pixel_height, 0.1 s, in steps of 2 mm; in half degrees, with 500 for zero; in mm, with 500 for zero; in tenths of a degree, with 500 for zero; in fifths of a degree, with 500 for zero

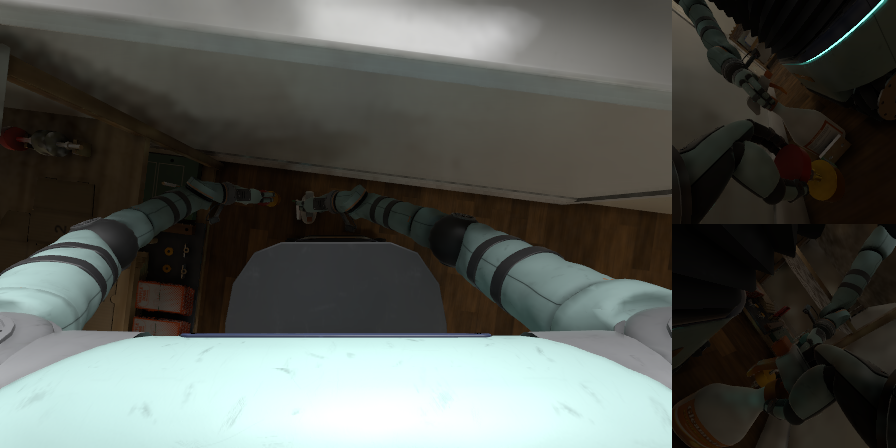R -84 810 49, -28 96 8, -96 -27 -3, 25, tips 12 19 104, 16 56 105, 3 57 104. L -240 833 75, 13 99 7, -99 14 -2, 44, tips 13 -11 104, 18 -68 105, 4 -67 105. Base. Head 0 62. Camera 1036, 0 100 -1, 100 0 0

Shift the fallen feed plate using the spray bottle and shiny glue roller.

R308205114500500501485t503533487i500481493m501486494 L262198102500500500485t503463488i498524494m501514496 B500500500
